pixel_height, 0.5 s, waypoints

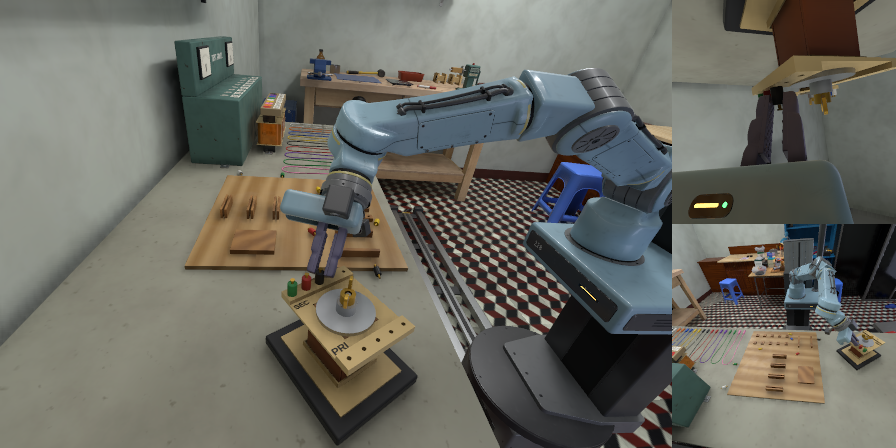R 12 256 325, -19 68 -70, 96 -1 -27, 10. Base. Camera 377, 5 51 86, 100 -9 0

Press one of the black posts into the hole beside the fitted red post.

R325267119502500498490 B500500500
